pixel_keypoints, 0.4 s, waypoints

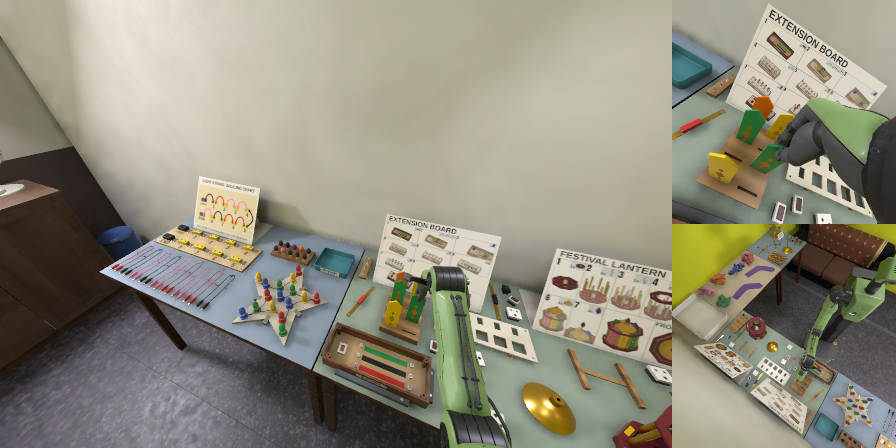R 271 233 724, -9 81 58, 42 -50 76, 0, tips 14 38 125, 23 51 126, 6 53 125, -10 41 60. Base. Camera 1555, 0 -82 -58

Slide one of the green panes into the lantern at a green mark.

R602537415588583426589577427t502519493i499493497m500495498r500502496 B500500500
